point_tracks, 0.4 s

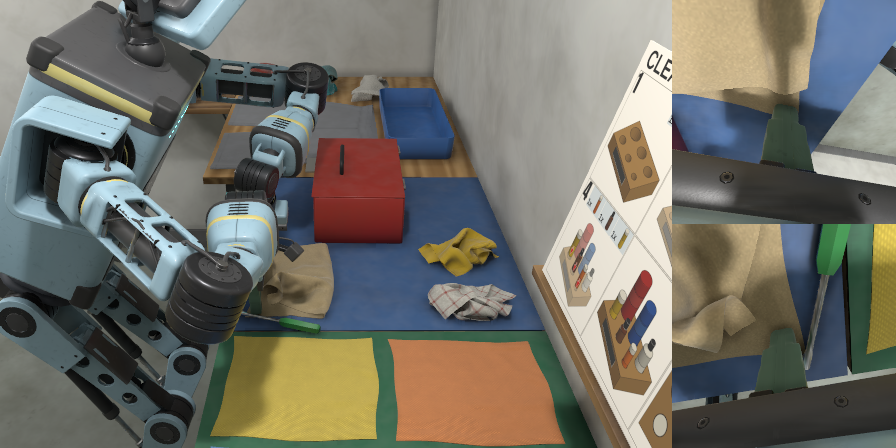R -153 158 1275, 2 87 49, 2 49 -87, 0. L -159 43 1478, -1 64 77, -100 -2 0, 0. Base. Camera 769, 0 -87 -48
0: (249.7, 252.1, 1.217)
1: (255.5, 302.4, 1.284)
2: (254.5, 308.6, 1.267)
10: (259.2, 206.7, 1.385)
11: (258.9, 242.2, 1.478)
12: (267.9, 242.3, 1.478)
base: (0.000, 0.000, 0.000)

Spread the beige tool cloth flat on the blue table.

0: (248.9, 246.4, 1.211)
1: (254.6, 295.2, 1.284)
2: (252.9, 306.0, 1.253)
10: (257.0, 199.6, 1.381)
11: (255.2, 236.5, 1.473)
12: (270.8, 237.6, 1.470)
